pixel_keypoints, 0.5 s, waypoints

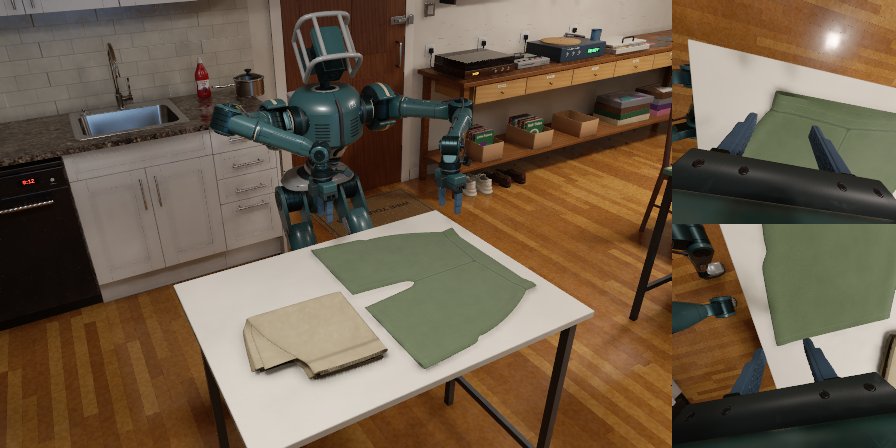R -35 -28 1724, 6 91 42, 46 35 -82, 52. L 379 -60 1804, 7 91 41, 44 34 -83, 72. Base. Camera 1722, -3 -88 -47

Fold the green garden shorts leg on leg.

R482456512479502509488512515 L611433508617488513606478502 B500500500
